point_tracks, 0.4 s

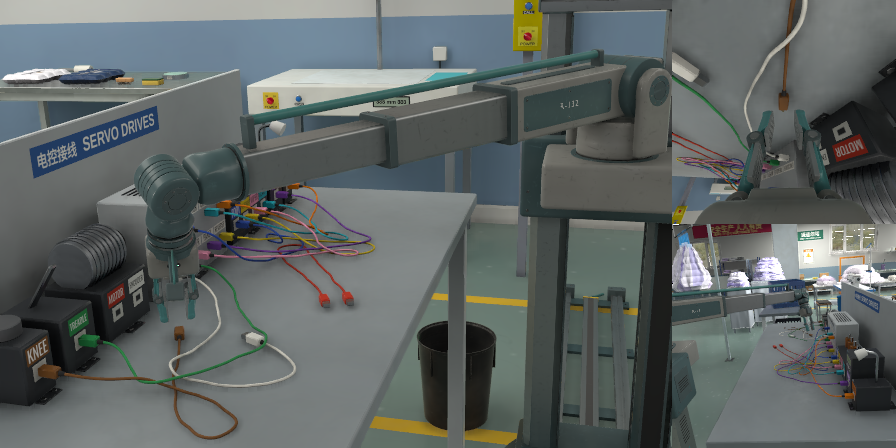R -242 129 1258, -6 78 62, -97 11 -22, 26. Base. Camera 537, -4 -95 -30
0: (170.7, 247.3, 1.183)
1: (191.2, 305.7, 1.263)
2: (160.5, 309.6, 1.252)
base: (0.000, 0.000, 0.000)

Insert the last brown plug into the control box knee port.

0: (170.1, 265.3, 1.190)
1: (192.7, 322.3, 1.269)
2: (162.1, 325.5, 1.262)
